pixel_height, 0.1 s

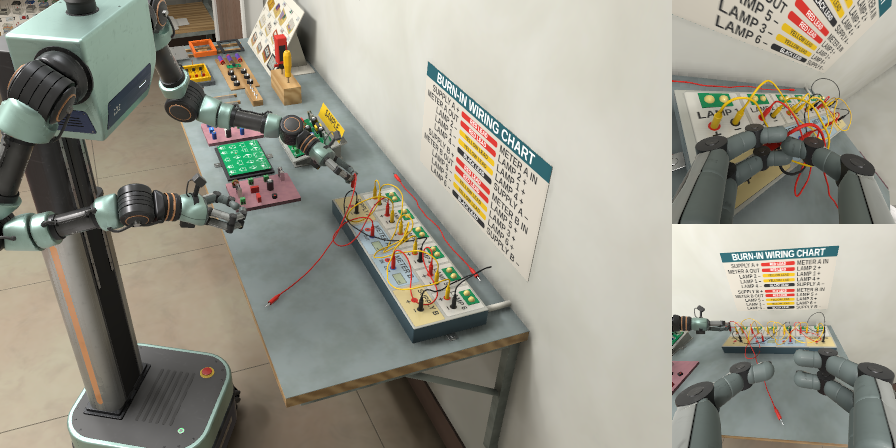R -208 874 1251, 86 33 39, 41 0 -91, 18, tips 0 -18 130, 12 17 131, -12 17 130. L 48 1050 1659, 76 40 -51, -27 -53 -80, 0, tips 0 6 130, 12 -5 132, -12 1 129. Base. Camera 1197, 0 59 81, 100 0 0

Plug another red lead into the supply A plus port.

R241210324500500500499i500500500m500500500 L352187118489489502501t500485489i500515491m500509494 B500500500
